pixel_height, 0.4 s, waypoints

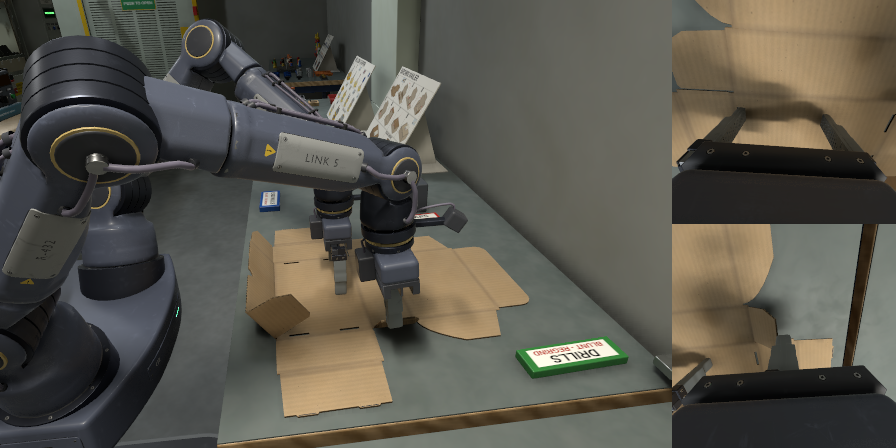R 70 399 514, 7 100 0, 14 -1 -99, 0. L -13 448 725, 1 100 0, 11 0 -99, 109. Base. Camera 462, -1 43 90, 100 3 0

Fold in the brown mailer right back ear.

R384292068502482496500 L335277000500501501501 B500500500
